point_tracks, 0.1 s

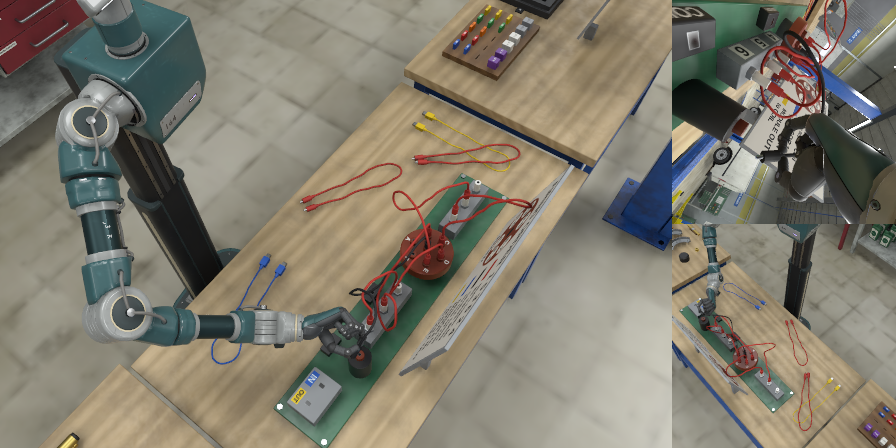R 59 265 1259, 79 56 -25, 61 -68 40, 0, tips 16 35 107, 24 52 108, 7 45 62, -11 43 55, -22 42 51. Base. Camera 2181, -5 -53 -85
0: (318.8, 312.4, 1.289)
1: (359.6, 349.1, 1.255)
2: (365.1, 342.0, 1.263)
3: (0.016, 0.035, 0.107)
4: (0.024, 0.052, 0.108)
5: (0.007, 0.045, 0.062)
6: (-0.011, 0.043, 0.055)
7: (-0.022, 0.042, 0.051)
base: (0.000, 0.000, 0.000)

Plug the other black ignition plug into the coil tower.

0: (319.1, 312.8, 1.291)
1: (359.8, 349.5, 1.255)
2: (365.4, 342.2, 1.263)
3: (0.018, 0.046, 0.102)
4: (0.021, 0.044, 0.104)
